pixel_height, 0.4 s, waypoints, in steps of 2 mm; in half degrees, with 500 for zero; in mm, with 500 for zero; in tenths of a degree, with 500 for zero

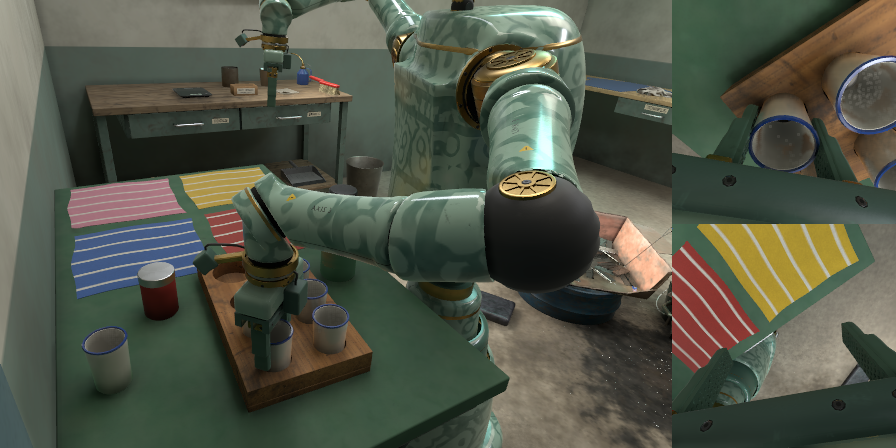R -157 235 1183, -5 100 -1, -11 0 99, 110. L -63 433 465, 1 100 1, 31 -1 95, 51. Base. Camera 1297, 3 45 89, 100 -6 0

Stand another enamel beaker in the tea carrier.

R271096531 L272344433500500500521 B500500500
